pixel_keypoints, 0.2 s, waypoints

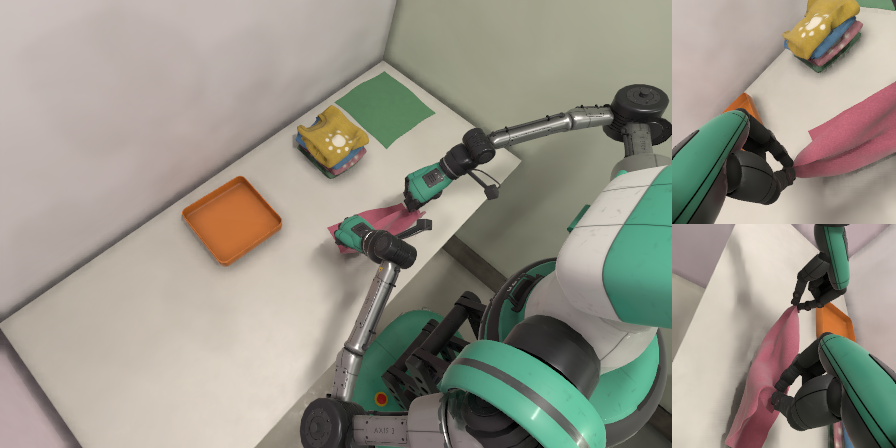R 200 -42 1004, -13 40 91, -89 36 -29, 0, tips 15 40 123, 17 54 124, 6 45 63, -10 43 56, -22 42 51. L 44 46 956, -12 42 90, 56 78 -29, 0, tips 14 -42 123, 17 -54 124, 7 -45 63, -10 -43 56, -22 -42 51. Base. Camera 992, 10 -46 -88

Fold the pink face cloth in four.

R596445497583478497577482497t503525488i505476487m500499501r500500500l500500500 L526494501519533500515523500t504475488i505525487m500500500r500500500l500500501 B500500500
